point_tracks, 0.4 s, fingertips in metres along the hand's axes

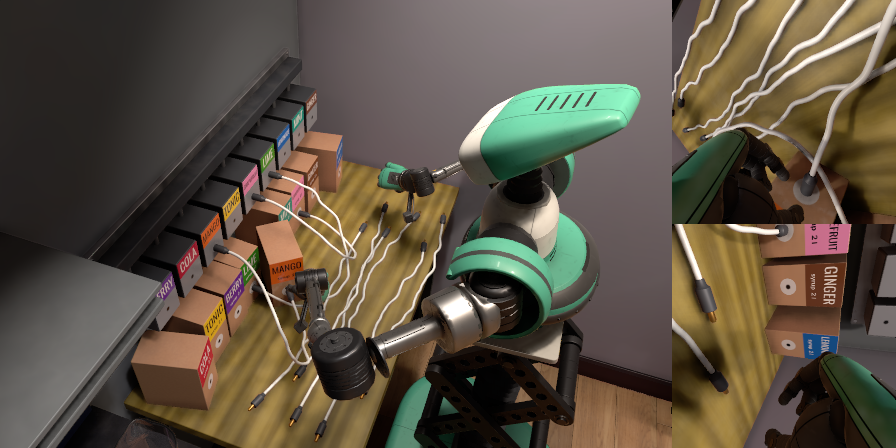R 177 -117 1825, 25 2 97, -94 -23 25, 15, tips 15 26 124, 15 69 125, 7 43 74, -10 41 66, -21 39 59. L -100 169 1547, -62 0 78, -75 -28 -60, 15, tips 15 -26 125, 15 -69 125, 6 -43 74, -10 -40 66, -21 -39 59. Base. Camera 1264, 0 -73 -68
0: (387.0, 180.7, 1.708)
1: (399.3, 185.5, 1.820)
2: (388.0, 183.0, 1.829)
3 thumb: (0.015, 0.026, 0.124)
4 index: (0.015, 0.069, 0.125)
5 middle: (0.007, 0.043, 0.074)
6 ring: (-0.010, 0.041, 0.066)
7 little: (-0.021, 0.039, 0.059)
10: (324.4, 293.7, 1.453)
11: (290.2, 287.8, 1.537)
12: (301.1, 290.9, 1.558)
13 thumb: (0.015, -0.026, 0.125)
14 index: (0.015, -0.069, 0.125)
15 middle: (0.006, -0.043, 0.074)
16 ring: (-0.010, -0.040, 0.066)
17 little: (-0.021, -0.039, 0.059)
base: (0.000, 0.000, 0.000)

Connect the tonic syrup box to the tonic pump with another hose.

0: (387.0, 180.7, 1.708)
1: (399.3, 185.5, 1.820)
2: (388.1, 183.0, 1.829)
3 thumb: (0.015, 0.025, 0.124)
4 index: (0.015, 0.068, 0.125)
5 middle: (0.007, 0.043, 0.073)
6 ring: (-0.010, 0.041, 0.065)
7 little: (-0.022, 0.039, 0.060)
10: (321.4, 294.1, 1.467)
11: (287.9, 288.7, 1.551)
12: (298.9, 291.5, 1.572)
14 index: (0.015, -0.068, 0.125)
17 little: (-0.022, -0.039, 0.059)
